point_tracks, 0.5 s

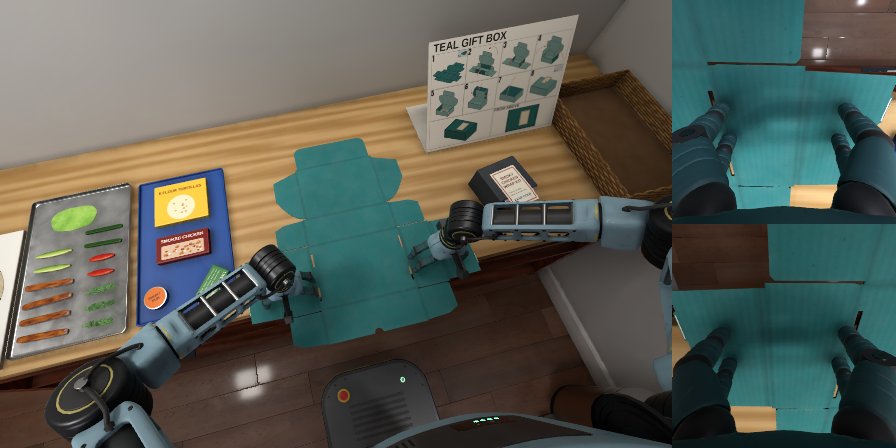R 262 86 842, 2 41 91, -97 22 -8, 107, tips 19 -62 131, 19 62 131, -19 62 131, -19 -62 131. L -116 173 810, 2 41 91, -97 22 -8, 107, tips 19 62 131, 19 -61 131, -19 -61 131, -19 62 131. Base. Camera 1681, -2 -42 -91
0: (449.3, 239.2, 0.733)
1: (458.2, 250.4, 0.847)
2: (412.2, 261.7, 0.837)
3: (0.019, -0.062, 0.131)
4: (0.019, 0.062, 0.131)
5: (-0.019, 0.062, 0.131)
6: (-0.019, -0.062, 0.131)
10: (280.7, 280.0, 0.701)
11: (264.0, 298.0, 0.805)
12: (313.5, 286.0, 0.815)
13: (0.019, 0.062, 0.131)
14: (0.019, -0.061, 0.131)
15: (-0.019, -0.061, 0.131)
16: (-0.019, 0.062, 0.131)
base: (0.000, 0.000, 0.000)

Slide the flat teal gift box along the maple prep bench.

0: (451.0, 244.2, 0.731)
1: (456.9, 255.8, 0.845)
2: (416.4, 265.9, 0.835)
3: (0.019, -0.059, 0.132)
4: (0.019, 0.059, 0.132)
5: (-0.019, 0.061, 0.131)
6: (-0.019, -0.060, 0.131)
10: (282.0, 286.0, 0.699)
11: (268.1, 303.0, 0.803)
12: (311.8, 292.1, 0.813)
13: (0.019, 0.059, 0.131)
14: (0.019, -0.059, 0.131)
15: (-0.019, -0.059, 0.132)
16: (-0.019, 0.060, 0.132)
